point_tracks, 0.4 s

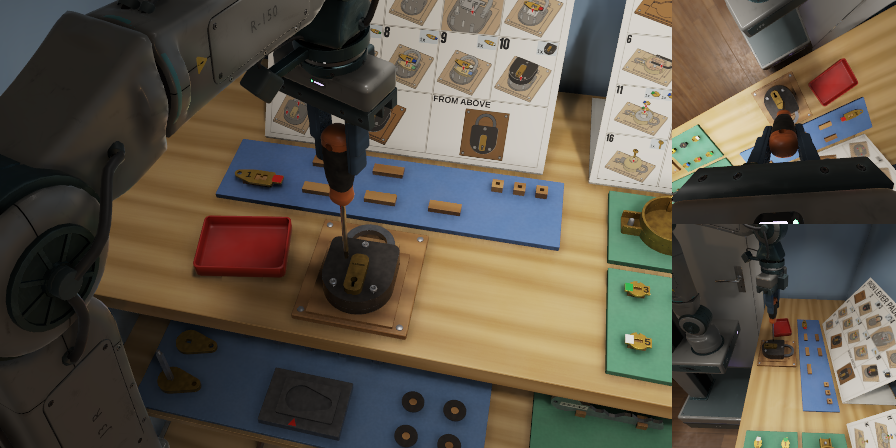R 5 -73 735, 7 66 75, -80 -42 44, 31. Camera 1584, -6 -66 -75
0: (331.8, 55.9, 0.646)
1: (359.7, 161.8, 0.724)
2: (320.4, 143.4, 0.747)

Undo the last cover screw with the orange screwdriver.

0: (345.0, 49.3, 0.651)
1: (351.5, 152.3, 0.735)
2: (350.1, 139.3, 0.748)
